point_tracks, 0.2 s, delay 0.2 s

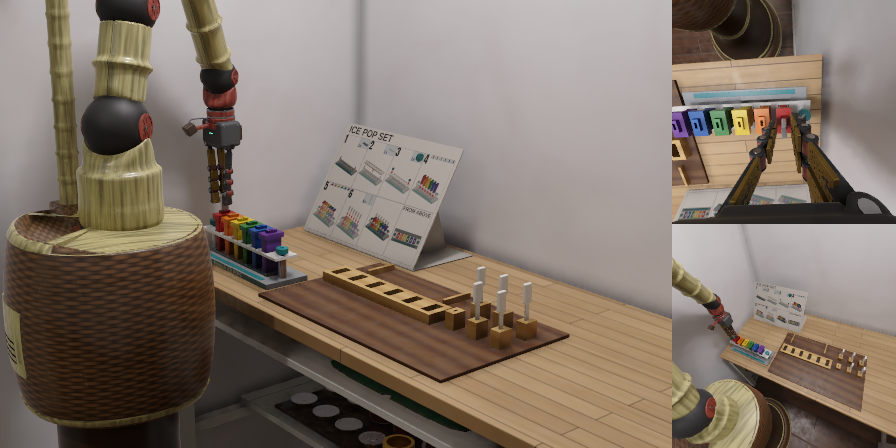R -262 -67 2459, 1 96 28, -60 -22 77, 22. Base. Camera 767, 0 -96 -28
0: (220.7, 143.6, 2.425)
1: (227.2, 195.9, 2.443)
2: (218.0, 192.3, 2.476)
base: (0.000, 0.000, 0.000)

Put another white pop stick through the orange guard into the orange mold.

0: (227.9, 127.6, 2.400)
1: (235.3, 180.9, 2.415)
2: (224.1, 176.8, 2.453)
